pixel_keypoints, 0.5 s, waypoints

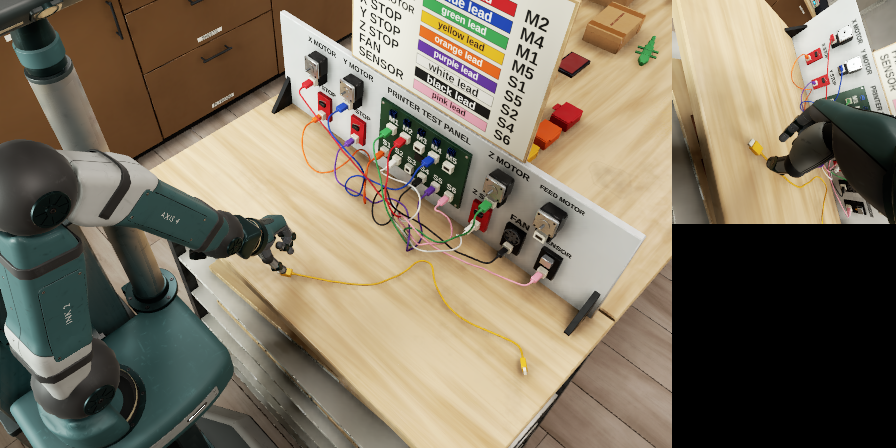R -98 66 1160, 33 66 68, 28 -76 59, 17, tips 15 25 125, 15 70 126, 7 44 74. Base. Camera 1009, -1 -62 -78

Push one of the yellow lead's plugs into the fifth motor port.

R424511534445582530452556533t500500500i500500500m500500500 B500500500
